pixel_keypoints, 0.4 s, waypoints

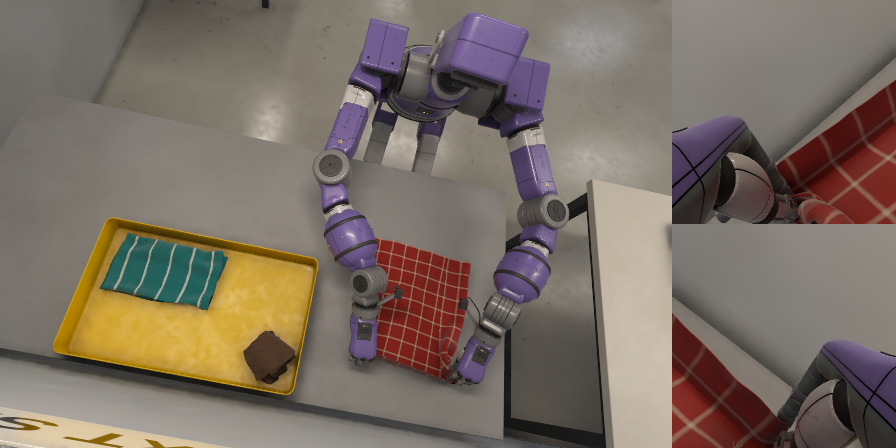R 63 342 1014, -14 65 74, -2 75 -66, 0, tips 9 37 124, 18 45 124, 6 45 63, -10 43 56. L 299 391 1026, -25 62 75, 35 -66 66, 0, tips 16 -42 126, 16 -53 126, 7 -45 63, -10 -43 55. Base. Camera 1882, 12 -36 -93

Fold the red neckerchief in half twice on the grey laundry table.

R533678492525690503524706501t509524491i504479488m500500500r500500500 L635708491614716502612732500t502472488i506529486m500500500r500501501 B500500500
